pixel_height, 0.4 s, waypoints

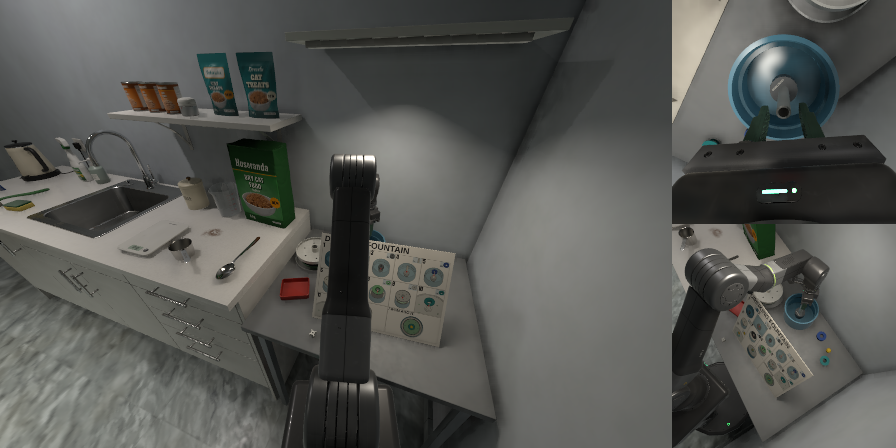R 128 577 787, 0 100 0, -52 0 86, 41. Base. Camera 720, 0 57 82, 100 0 0

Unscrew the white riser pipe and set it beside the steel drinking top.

R364234120 B500500500
